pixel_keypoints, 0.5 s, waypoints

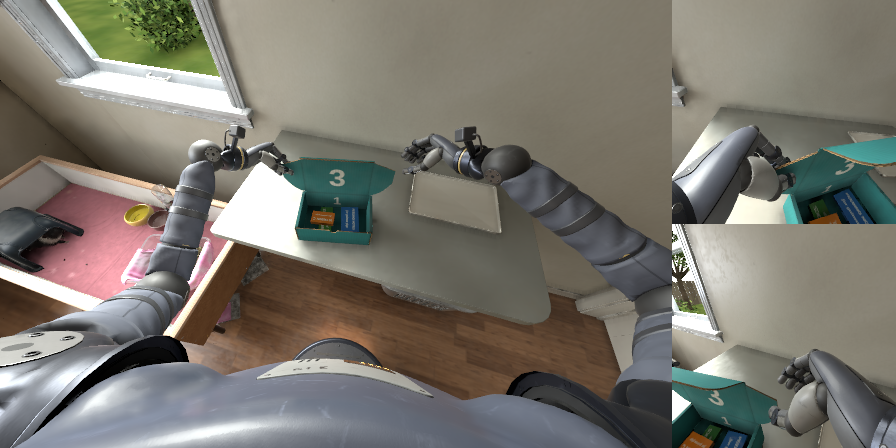R 187 -161 588, -65 24 72, 12 -90 41, 33, tips 15 23 124, 21 71 125, 4 71 125, -13 72 121, -27 73 110. L -137 -166 670, 74 42 53, -8 83 -55, 0, tips 16 -36 125, 22 -49 125, 4 -50 124, -13 -49 122, -27 -48 110. Base. Head 5 56. Camera 1483, 0 -55 -83

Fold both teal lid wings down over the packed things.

R611375595568422548566400565t500500500i500501500r500501501l500499500 L416380500t502486496i499505498m500501499r501503499l500500500 B500500500 E500500
